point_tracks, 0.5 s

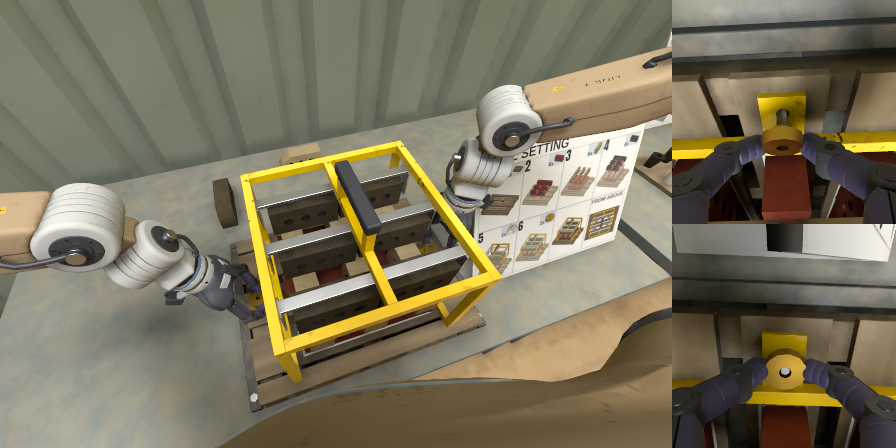R 208 51 625, -7 61 79, 31 76 -57, 21, tips 0 -18 145, 0 19 145. L -148 142 550, 39 44 81, -31 -76 57, 21, tips 0 18 145, 0 -19 146. Base. Camera 610, 0 -60 -80
0: (451.6, 210.7, 0.530)
1: (425.6, 238.9, 0.636)
2: (435.0, 254.0, 0.613)
3: (0.000, -0.018, 0.145)
4: (0.000, 0.019, 0.145)
10: (211.9, 279.2, 0.454)
11: (256.4, 287.6, 0.562)
12: (259.7, 306.8, 0.539)
13: (0.000, 0.018, 0.145)
14: (0.000, -0.019, 0.146)
base: (0.000, 0.000, 0.000)

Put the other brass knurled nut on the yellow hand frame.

0: (450.5, 213.6, 0.537)
1: (426.6, 243.7, 0.639)
2: (432.5, 253.2, 0.624)
3: (0.000, 0.011, 0.130)
4: (0.000, -0.022, 0.121)
10: (214.9, 282.2, 0.463)
11: (258.9, 294.5, 0.565)
12: (260.6, 303.8, 0.554)
13: (0.000, -0.010, 0.130)
14: (0.000, 0.023, 0.121)
